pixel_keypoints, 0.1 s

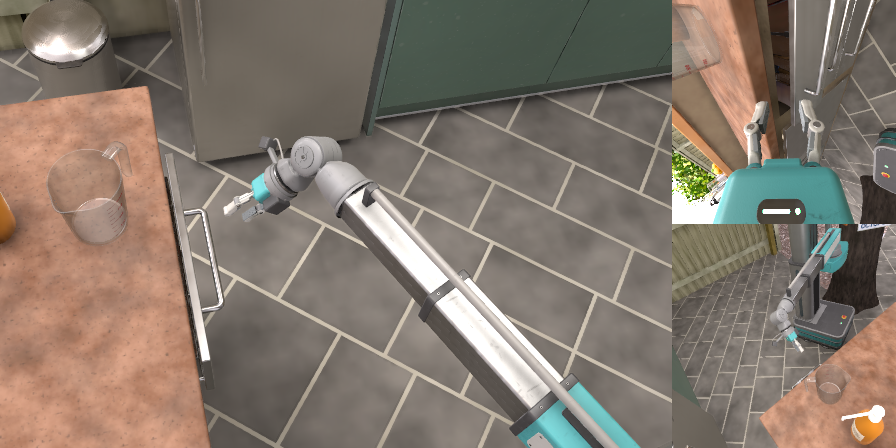R -175 -20 1379, -73 47 50, 64 21 74, 34. Camera 1504, 9 -48 -87

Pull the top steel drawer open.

R449443517393487515413497515
